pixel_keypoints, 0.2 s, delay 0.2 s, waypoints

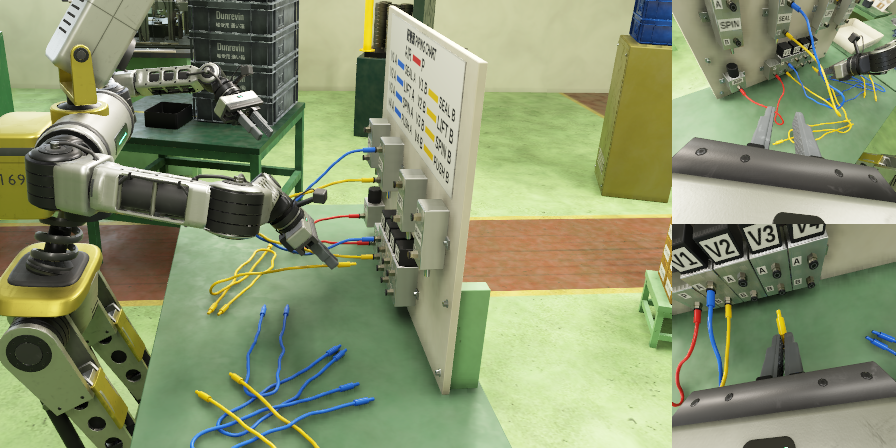R -10 77 1460, 64 67 38, 13 40 -91, 4. L -178 -222 1715, 64 71 -29, -64 29 -71, 26. Base. Camera 758, 3 -92 -39

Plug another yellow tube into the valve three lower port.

R475519509513573506513578510 L397316501420366501433360501 B501500500
